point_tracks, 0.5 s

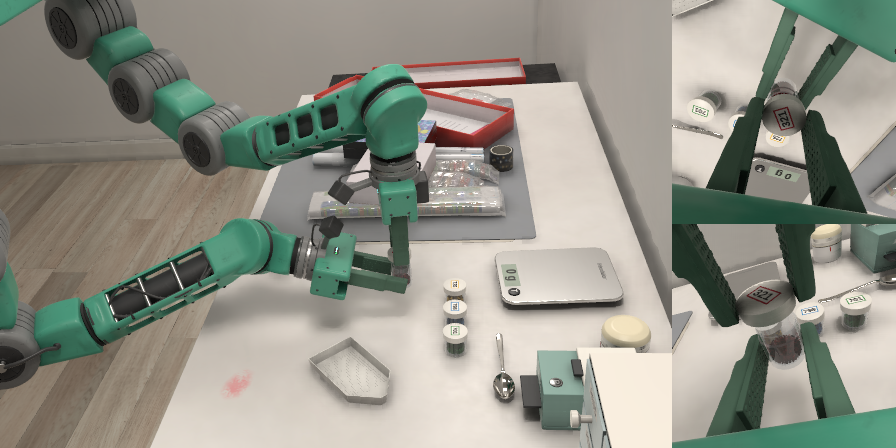R 108 82 1138, 98 20 -2, -12 52 -84, 30. L 94 46 1118, 10 85 52, -4 -52 85, 34. Camera 1474, -10 -85 -52
0: (328.3, 261.9, 1.140)
1: (407.5, 268.4, 1.159)
2: (406.2, 287.7, 1.117)
10: (393.9, 183.0, 1.056)
11: (397.1, 244.4, 1.142)
12: (401.1, 264.8, 1.095)

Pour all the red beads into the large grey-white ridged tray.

0: (316.1, 273.1, 1.119)
1: (395.8, 291.2, 1.121)
2: (394.5, 297.7, 1.102)
10: (398.2, 167.6, 1.125)
11: (402.8, 232.4, 1.195)
12: (402.6, 239.3, 1.178)
